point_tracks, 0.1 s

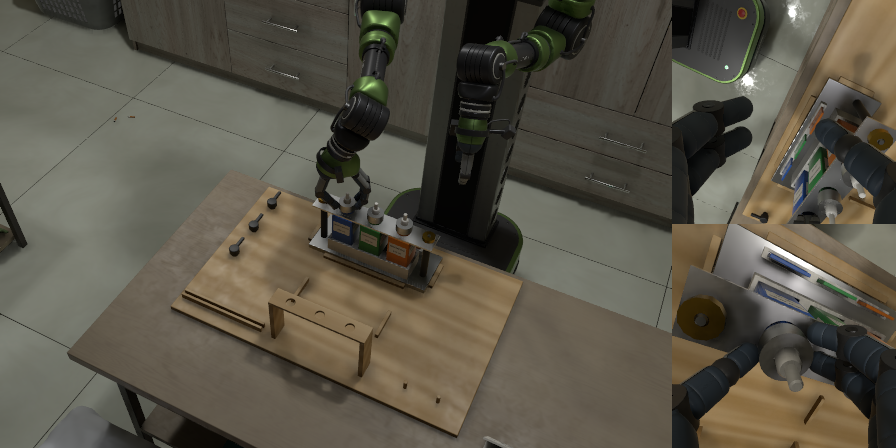R 23 -49 1598, 16 66 73, 99 -16 -7, 32, tips 0 -26 145, 12 24 146, -12 24 147. L 268 -119 1544, 1 58 82, -16 81 -57, 43, tips 0 31 146, 12 -30 147, -12 -30 147. Base. Camera 1298, 1 -68 -73
0: (336.7, 160.3, 1.511)
1: (333.5, 202.4, 1.600)
2: (357.3, 198.5, 1.596)
3: (0.000, -0.026, 0.145)
4: (0.012, 0.024, 0.146)
5: (-0.012, 0.024, 0.147)
10: (471.0, 127.4, 1.446)
11: (462.1, 178.1, 1.526)
12: (463.8, 155.2, 1.561)
13: (0.000, 0.031, 0.146)
14: (0.012, -0.030, 0.147)
15: (-0.012, -0.030, 0.147)
base: (0.000, 0.000, 0.000)

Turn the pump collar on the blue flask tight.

0: (336.9, 158.3, 1.514)
1: (339.5, 200.1, 1.602)
2: (351.5, 200.2, 1.595)
3: (0.000, -0.007, 0.139)
4: (0.012, 0.010, 0.142)
5: (-0.012, 0.010, 0.142)
10: (470.9, 127.4, 1.446)
11: (462.0, 178.0, 1.526)
12: (463.8, 155.2, 1.562)
